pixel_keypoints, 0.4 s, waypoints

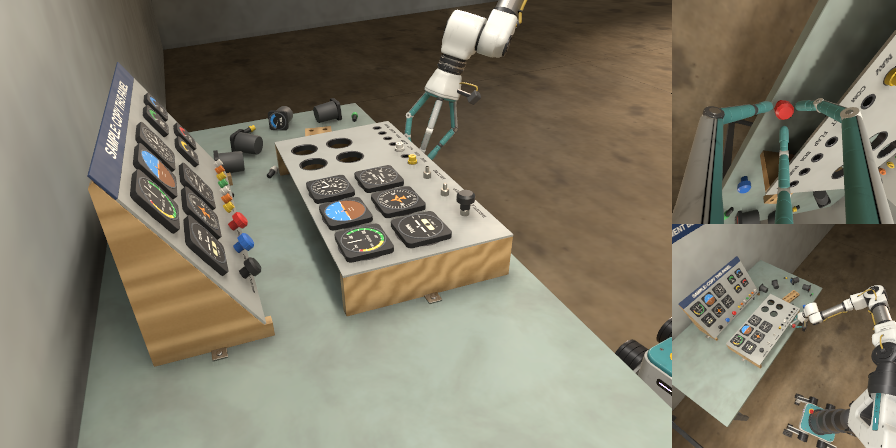R 205 -169 1280, -25 87 43, -93 -9 -37, 41, tips 0 -27 200, 23 13 199, -23 14 199. Base. Camera 1392, -8 -85 -53

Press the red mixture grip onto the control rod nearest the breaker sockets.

R598335505587406502575403509t500511500i489494500m511493500 B500500500
